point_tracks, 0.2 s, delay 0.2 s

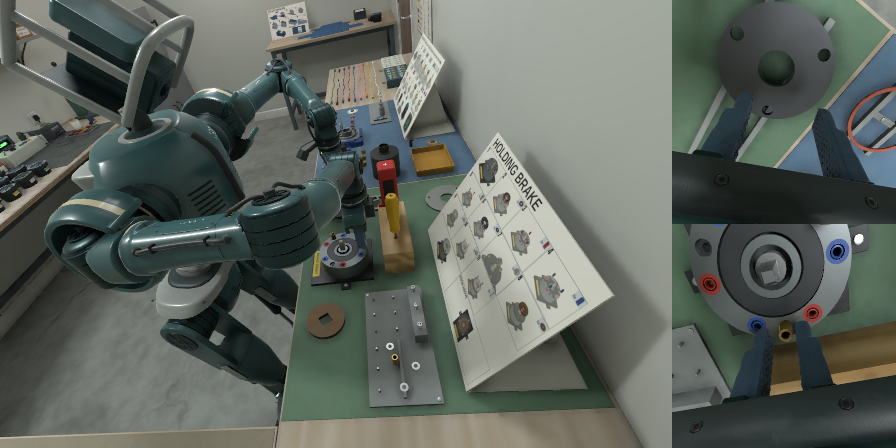R 62 37 810, 21 74 64, 4 -66 75, 21. L 5 -128 1003, 20 74 64, -30 -58 76, 53. Base. Camera 637, -20 -74 -64
0: (351.7, 199.9, 0.733)
1: (360.4, 244.0, 0.794)
2: (360.0, 232.4, 0.825)
10: (328.2, 146.0, 0.926)
11: (332.9, 175.4, 1.030)
12: (340.3, 186.9, 0.975)
base: (0.000, 0.000, 0.000)

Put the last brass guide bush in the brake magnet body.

0: (347.1, 217.2, 0.680)
1: (356.8, 263.0, 0.742)
2: (356.5, 249.9, 0.772)
10: (328.1, 146.0, 0.925)
11: (332.9, 175.5, 1.030)
12: (340.2, 186.9, 0.975)
